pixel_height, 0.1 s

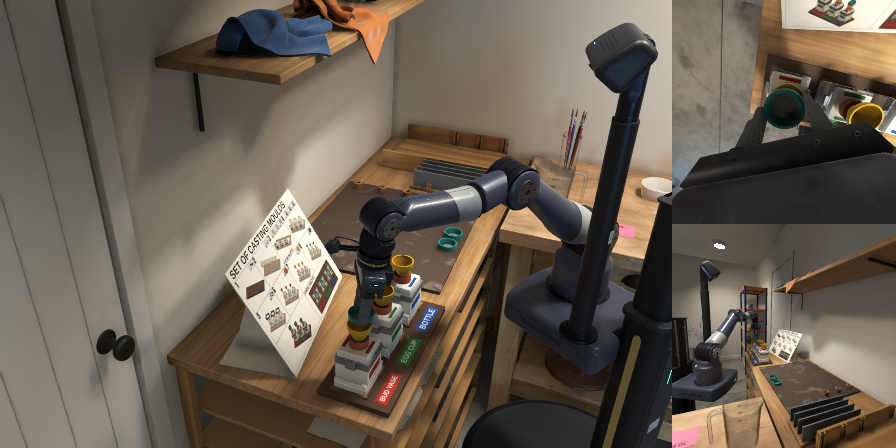R 45 841 1093, -17 98 -1, -8 0 100, 54. Base. Camera 1050, 0 50 87, 100 1 0

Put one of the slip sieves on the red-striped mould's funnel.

R358312202500500501490 B500500500
